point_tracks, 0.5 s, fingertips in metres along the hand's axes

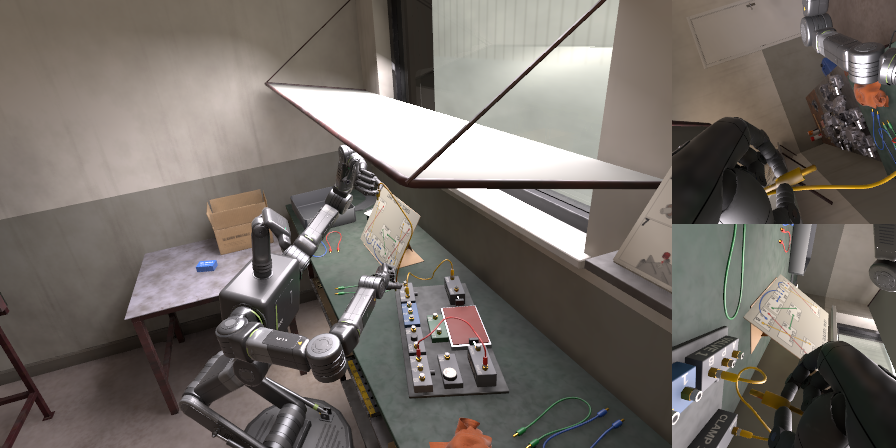R 226 210 1503, 83 21 51, -41 -40 82, 0, tips 17 36 106, 19 57 108, 6 45 63, -10 42 56, -22 41 51. L 149 -107 1385, 81 48 -32, 54 -42 73, 1, tips 17 -36 106, 19 -57 108, 6 -46 63, -10 -44 55, -22 -42 50. Base. Camera 1025, -13 -90 -42
0: (371.4, 276.6, 1.441)
1: (399.2, 282.9, 1.495)
2: (396.2, 280.0, 1.511)
3 thumb: (0.017, 0.036, 0.106)
4 index: (0.019, 0.057, 0.108)
5 middle: (0.006, 0.045, 0.063)
6 ring: (-0.010, 0.042, 0.056)
7 little: (-0.022, 0.041, 0.051)
10: (350.1, 174.7, 1.424)
11: (381.5, 189.7, 1.393)
12: (378.6, 192.0, 1.378)
13 thumb: (0.017, -0.036, 0.106)
14 index: (0.019, -0.057, 0.108)
15 middle: (0.006, -0.046, 0.063)
16 ring: (-0.010, -0.044, 0.055)
17 little: (-0.022, -0.042, 0.050)
base: (0.000, 0.000, 0.000)

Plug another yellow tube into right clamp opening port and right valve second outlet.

0: (371.3, 276.9, 1.439)
1: (399.0, 283.1, 1.493)
2: (396.1, 280.2, 1.509)
3 thumb: (0.020, 0.056, 0.094)
4 index: (0.023, 0.037, 0.094)
5 middle: (0.006, 0.044, 0.063)
6 ring: (-0.010, 0.042, 0.057)
7 little: (-0.021, 0.041, 0.051)
10: (350.8, 175.4, 1.424)
11: (382.1, 190.4, 1.393)
12: (379.3, 192.6, 1.378)
13 thumb: (0.019, -0.045, 0.101)
14 index: (0.020, -0.048, 0.103)
16 ring: (-0.010, -0.043, 0.056)
17 little: (-0.021, -0.041, 0.051)
